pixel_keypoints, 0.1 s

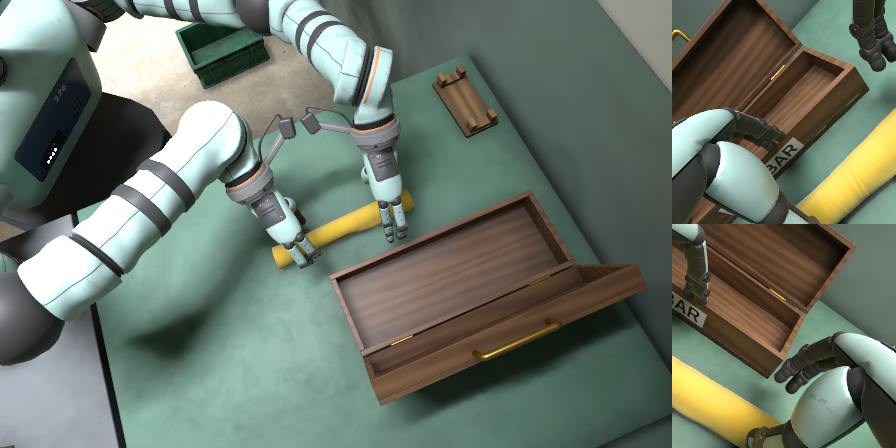R -44 18 682, 33 28 90, 34 85 -39, 44, tips 13 11 105, 18 67 105, 3 68 105. L 68 -26 686, 7 39 92, -36 -85 39, 81, tips 13 11 103, 20 -90 104, 5 -90 105. Base. Camera 700, -10 -33 -94

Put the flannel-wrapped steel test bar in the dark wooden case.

R432483510463492507476542511t500500500i500500500m500500500 L544411513530432509556510512t500495501i500508501m500506500
